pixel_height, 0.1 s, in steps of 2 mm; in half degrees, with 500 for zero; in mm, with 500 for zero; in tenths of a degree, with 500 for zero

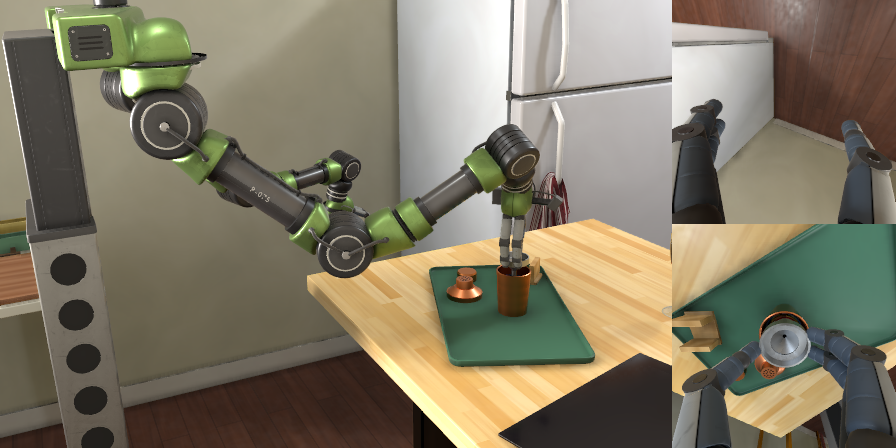R 327 547 1361, 0 100 0, -38 0 -92, 48, tips 0 -33 145, 12 32 146, -12 33 147. L 18 758 2092, 35 88 32, -84 45 -30, 126, tips 0 75 145, 12 -74 147, -12 -74 147. Base. Camera 1588, -1 33 95, 100 4 0

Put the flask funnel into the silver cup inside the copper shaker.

R514261512500500500498t500499500i500501500m500501500 L352234415500500500500 B500500500
